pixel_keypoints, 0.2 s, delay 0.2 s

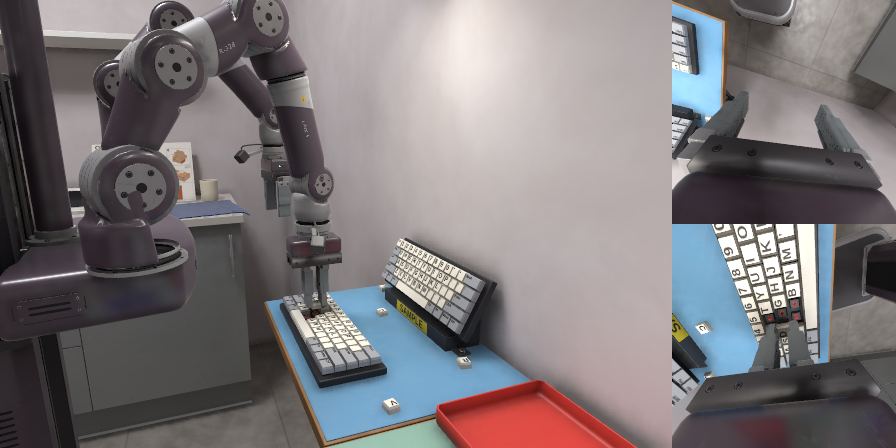R -40 143 809, 2 97 22, -95 9 -31, 17. L -146 -40 1050, 2 97 22, -44 -19 88, 94. Base. Camera 369, -2 -97 -22

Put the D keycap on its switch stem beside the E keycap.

R477524502486612501470616503 L439403500 B500500500
